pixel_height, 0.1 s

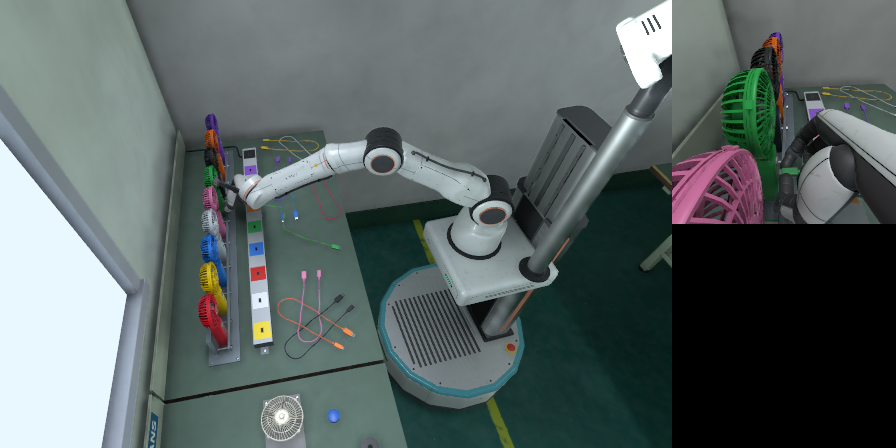R -410 1077 990, -60 80 0, 7 5 100, 0, tips 21 54 152, 26 80 156, 9 64 89, -14 61 79, -32 59 72. Base. Camera 1137, -1 77 64, 100 1 0

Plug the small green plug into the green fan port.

R225203060490500498501t506520490i504478486m500500499r500500500l501500501 B500500500
